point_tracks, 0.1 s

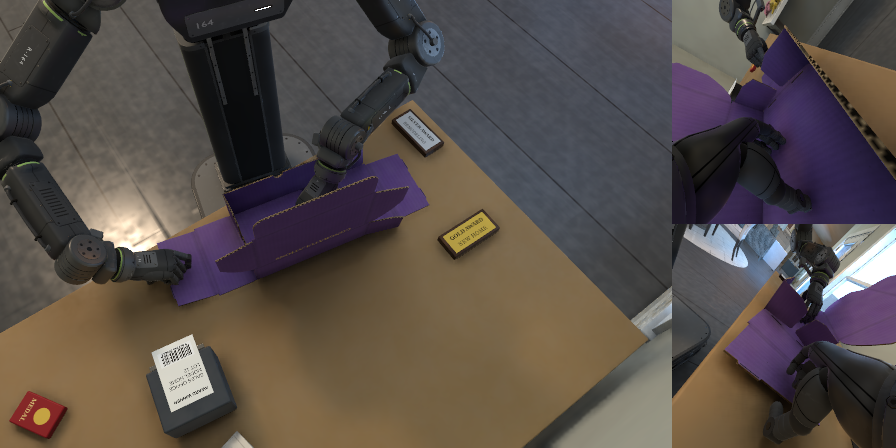R -332 104 1105, 16 49 86, 93 -36 4, 25, tips 13 13 90, 13 66 91, 5 36 63, -8 34 56, -18 32 50. L -44 -12 1165, 13 60 79, 73 -59 33, 69, tips 13 1 105, 18 -81 105, 3 -81 105, -11 -81 102, -23 -82 89. Base. Camera 1038, 1 -47 -88
0: (145.8, 247.2, 1.002)
1: (162.2, 277.8, 1.104)
2: (183.0, 269.8, 1.106)
3: (0.013, 0.013, 0.090)
4: (0.013, 0.066, 0.091)
5: (0.005, 0.036, 0.063)
6: (-0.008, 0.034, 0.056)
7: (-0.018, 0.032, 0.050)
10: (304.9, 180.6, 1.070)
11: (329.6, 205.7, 1.180)
12: (298.8, 229.9, 1.150)
13: (0.013, 0.001, 0.105)
14: (0.018, -0.081, 0.105)
15: (0.003, -0.081, 0.105)
16: (-0.011, -0.081, 0.102)
17: (-0.023, -0.082, 0.089)
base: (0.000, 0.000, 0.000)

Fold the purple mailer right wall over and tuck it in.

0: (153.6, 247.2, 1.013)
1: (168.2, 278.0, 1.114)
2: (188.8, 270.2, 1.117)
4: (0.013, 0.065, 0.091)
6: (-0.008, 0.035, 0.056)
7: (-0.017, 0.032, 0.050)
10: (305.4, 183.4, 1.079)
11: (327.8, 209.4, 1.186)
12: (302.3, 229.8, 1.162)
13: (0.016, -0.006, 0.106)
14: (0.020, -0.077, 0.106)
15: (0.004, -0.081, 0.105)
